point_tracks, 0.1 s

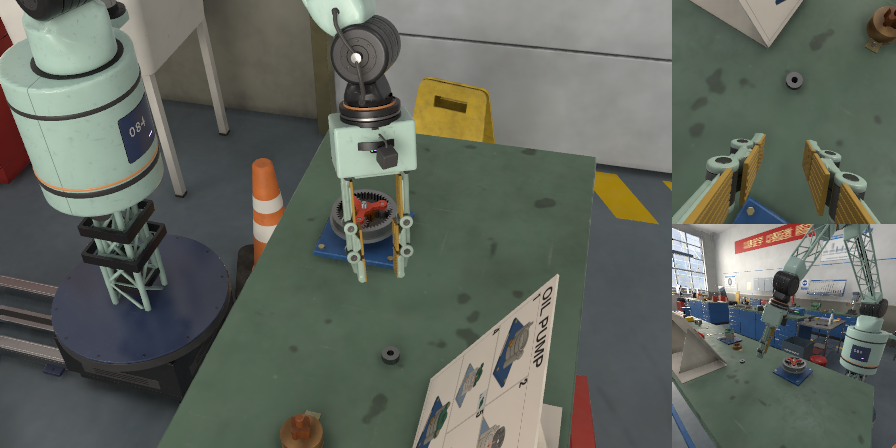R 69 60 1228, 8 91 42, -99 12 -7, 48. Camera 952, -5 -75 -66
0: (374.3, 191.3, 1.178)
1: (399.7, 258.3, 1.231)
2: (357.5, 263.6, 1.226)

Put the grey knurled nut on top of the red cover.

0: (378.2, 216.8, 1.139)
1: (403.0, 280.1, 1.204)
2: (359.8, 285.4, 1.200)
